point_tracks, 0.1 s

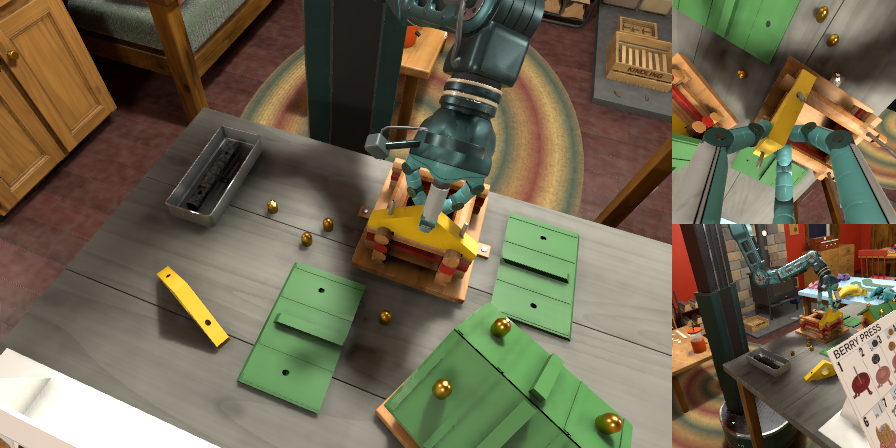R 128 -20 567, -5 61 79, 36 -73 59, 18, tips 0 -24 153, 12 7 149, -12 7 149. Base. Camera 590, 2 -57 -82
0: (454.8, 139.5, 0.473)
1: (427.0, 218.3, 0.556)
2: (433.3, 198.5, 0.578)
3: (0.000, -0.024, 0.153)
4: (0.012, 0.007, 0.149)
5: (-0.012, 0.007, 0.149)
base: (0.000, 0.000, 0.000)

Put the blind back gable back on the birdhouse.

0: (454.6, 140.0, 0.473)
1: (427.2, 217.7, 0.558)
2: (432.8, 199.9, 0.578)
4: (0.012, 0.006, 0.149)
5: (-0.012, 0.006, 0.149)
